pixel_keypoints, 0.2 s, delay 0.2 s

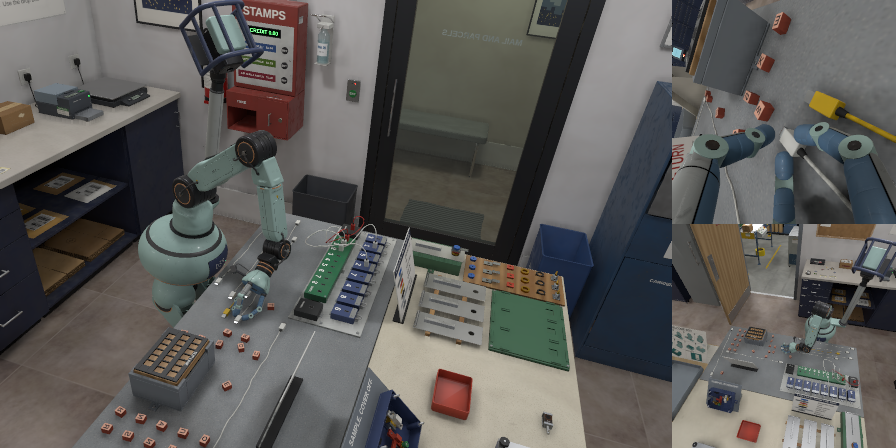R -308 285 1616, -43 81 -41, 16 51 84, 21, tips 0 -18 147, 16 10 147, -16 10 147. Base. Camera 2023, 8 -85 -53

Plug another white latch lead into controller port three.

R422587503402633508405637497t500513494i485491492m515491492 B500500500
